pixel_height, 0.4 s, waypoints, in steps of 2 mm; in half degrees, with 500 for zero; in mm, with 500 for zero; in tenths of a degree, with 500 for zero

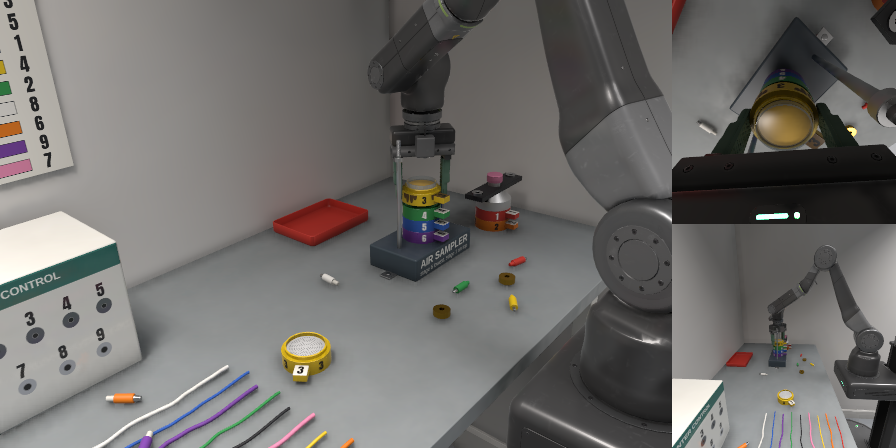R 140 386 1015, 0 100 0, 100 0 2, 71. Base. Camera 1323, -2 40 92, 100 5 0

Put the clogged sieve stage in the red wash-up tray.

R408157497500494500490 B500500500
